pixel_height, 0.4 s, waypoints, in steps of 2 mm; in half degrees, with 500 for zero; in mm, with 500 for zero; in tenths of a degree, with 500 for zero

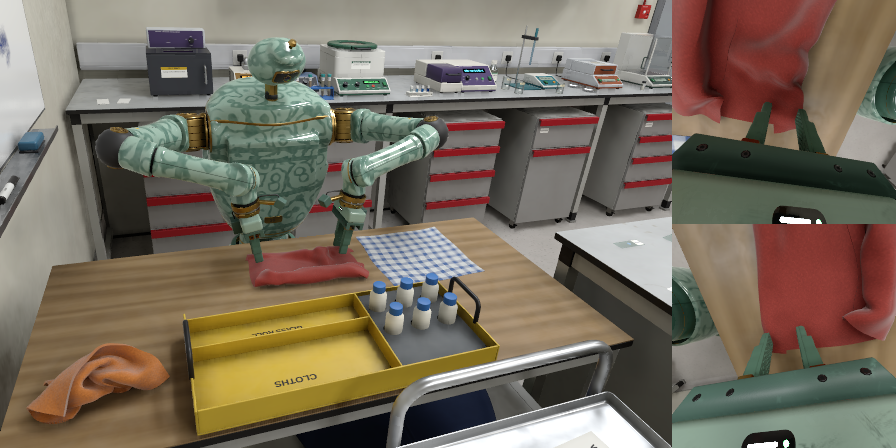R -172 642 1108, 16 98 7, 32 1 -95, 34. L 42 641 1168, -17 98 -6, -33 0 94, 34. Base. Camera 1462, 2 44 90, 100 -5 0

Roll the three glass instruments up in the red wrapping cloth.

R257254407 L339246408 B500500500
